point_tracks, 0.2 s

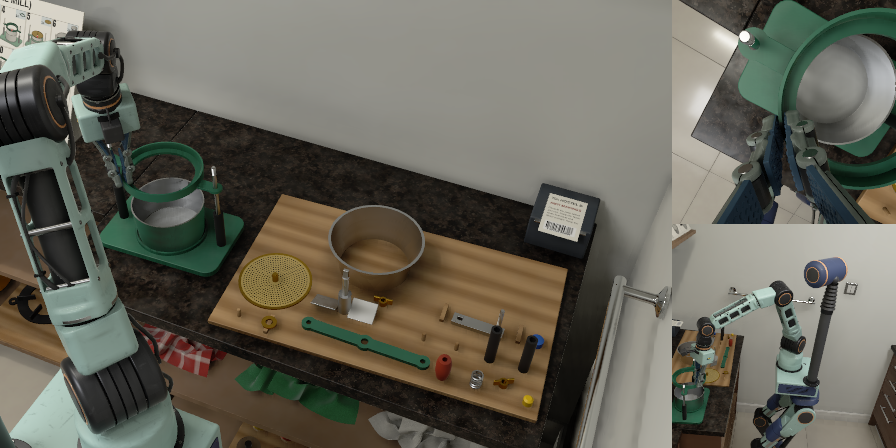R -390 -91 1495, -3 63 78, 92 -29 27, 5. Base. Camera 2013, 2 -71 -71
0: (108.6, 125.5, 1.402)
1: (113.9, 175.0, 1.491)
2: (127.7, 171.1, 1.498)
base: (0.000, 0.000, 0.000)

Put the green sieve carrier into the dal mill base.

0: (108.7, 127.5, 1.404)
1: (115.7, 176.2, 1.495)
2: (126.6, 173.2, 1.500)
